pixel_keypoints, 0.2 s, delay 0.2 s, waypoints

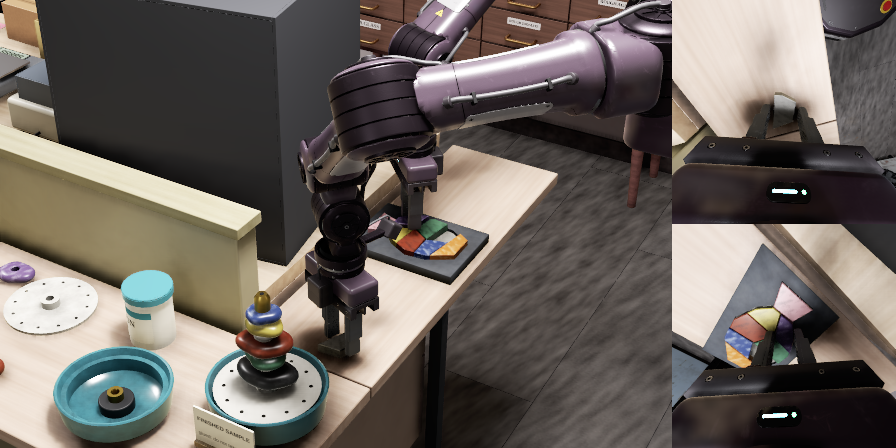R 120 -14 1783, 1 84 54, -22 -53 82, 28. L 8 157 1557, 1 83 55, 56 45 -69, 39. Base. Camera 1007, -1 -84 -55

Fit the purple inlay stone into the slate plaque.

R576390500578499502570477500 L504562499517683499493650499
